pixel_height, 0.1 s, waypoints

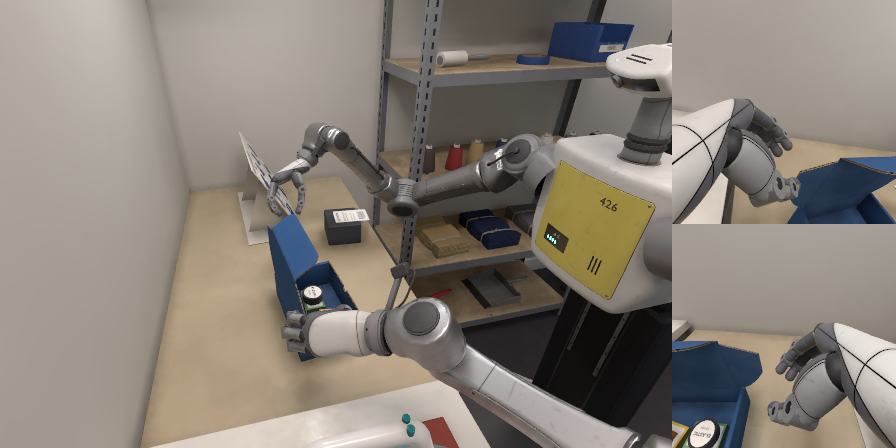R -134 495 904, 8 82 -56, -100 4 -9, 37, tips 14 24 134, 25 77 135, 7 77 135, -11 78 132. L -46 478 480, -33 57 75, 93 8 35, 37, tips 14 -24 134, 25 -77 135, 7 -77 135, -12 -78 131. Base. Camera 700, 0 51 86, 100 0 0

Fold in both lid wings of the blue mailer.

R277210211477483505499t500500500i500500500m500499499 L314314216498501503499t500501500r501499500 B500500500
